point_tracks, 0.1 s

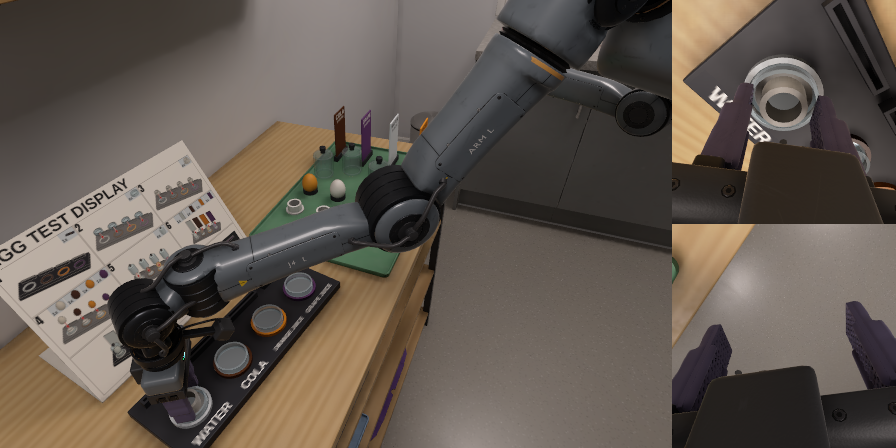R 428 -259 1227, 4 78 63, 89 -31 32, 94. L -238 275 677, 5 78 63, -18 -61 77, 48. Base. Camera 680, -4 -78 -63
0: (492.1, 92.2, 1.151)
1: (468.5, 137.6, 1.208)
2: (499.6, 128.0, 1.245)
10: (162.2, 352.4, 0.602)
11: (186.8, 377.5, 0.704)
12: (183.1, 417.3, 0.651)
base: (0.000, 0.000, 0.000)

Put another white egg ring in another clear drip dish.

0: (492.1, 92.1, 1.151)
1: (468.5, 137.6, 1.208)
2: (499.7, 127.9, 1.245)
10: (160.6, 348.2, 0.597)
11: (185.5, 374.1, 0.698)
12: (181.7, 414.0, 0.646)
